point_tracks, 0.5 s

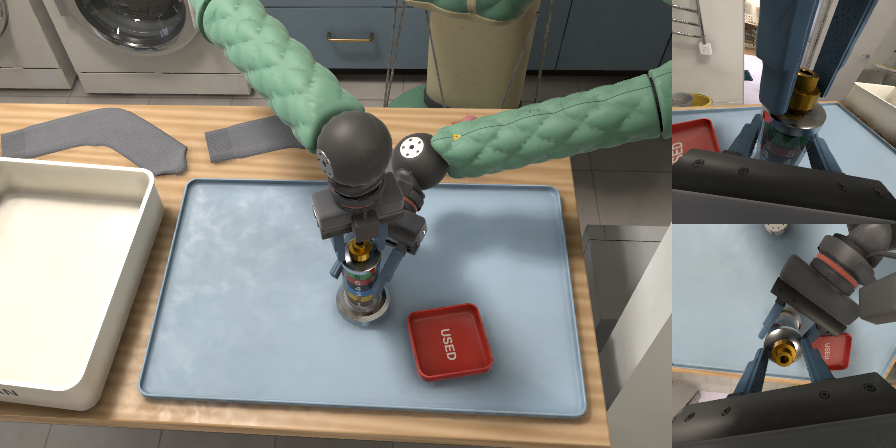R 33 31 1028, 6 57 82, 96 -26 12, 47. L 31 80 1077, -47 85 -25, -86 -38 33, 57. Camera 1023, -6 -58 -82
0: (356.0, 193.1, 0.930)
1: (336.0, 251.3, 1.025)
2: (381.5, 238.8, 1.032)
10: (393.1, 208.8, 1.107)
11: (333.6, 267.2, 1.090)
12: (379.4, 288.5, 1.064)

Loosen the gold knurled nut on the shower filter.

0: (356.3, 192.3, 0.930)
1: (341.1, 232.2, 1.041)
2: (377.4, 257.5, 1.014)
10: (393.3, 210.4, 1.110)
11: (336.8, 270.1, 1.091)
12: (376.7, 288.7, 1.069)
